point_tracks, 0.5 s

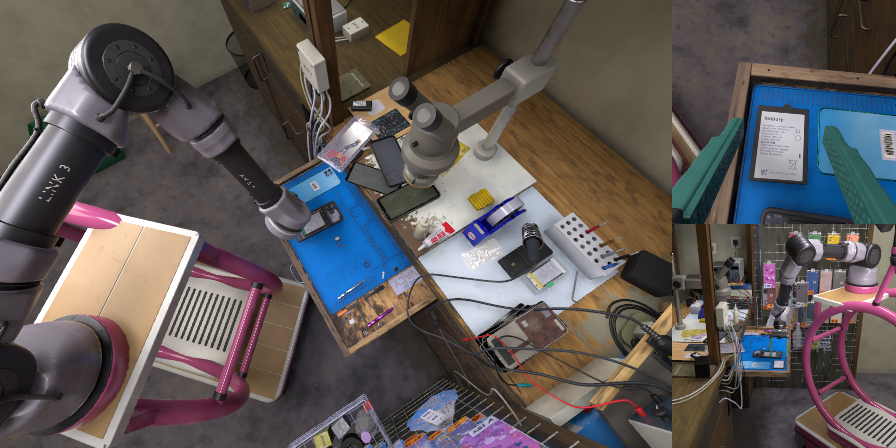R -175 -72 931, -26 -23 94, 85 -51 11, 70. Camera 876, -10 -37 -93
0: (282.2, 206.5, 0.819)
1: (265.7, 206.9, 0.926)
2: (291.2, 192.3, 0.936)

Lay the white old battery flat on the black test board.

0: (285.1, 210.8, 0.855)
1: (269.5, 210.3, 0.963)
2: (292.9, 197.0, 0.972)
